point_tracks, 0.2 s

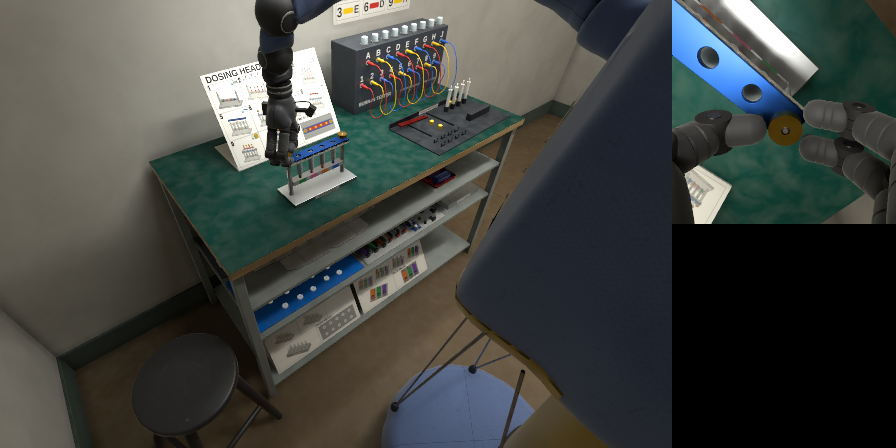R -131 -179 971, 1 73 69, -23 67 -71, 26, tips 0 -25 158, 15 23 160, -15 23 160. Base. Camera 1474, -1 -73 -68
0: (281.7, 115.6, 0.889)
1: (289.3, 152.4, 0.987)
2: (283.8, 161.5, 0.955)
3: (0.000, -0.025, 0.158)
4: (0.015, 0.023, 0.160)
5: (-0.015, 0.023, 0.160)
base: (0.000, 0.000, 0.000)

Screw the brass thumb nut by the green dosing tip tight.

0: (281.6, 115.5, 0.889)
1: (285.9, 152.3, 0.988)
2: (287.1, 161.4, 0.955)
4: (0.015, 0.023, 0.159)
